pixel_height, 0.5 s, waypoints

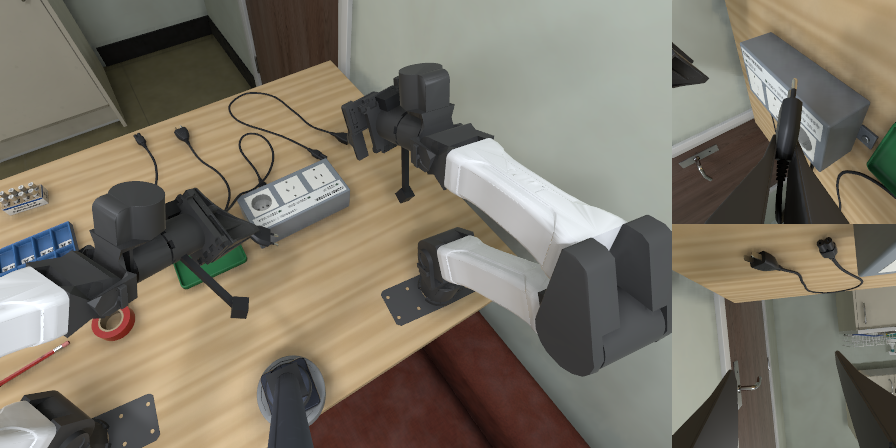R 61 501 517, -46 42 78, -84 9 -54, 75. L -140 519 306, 48 49 73, -63 77 -10, 12. Camera 631, 0 85 53, 100 0 0

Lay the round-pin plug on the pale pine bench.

R367131129 L261255042476456468490
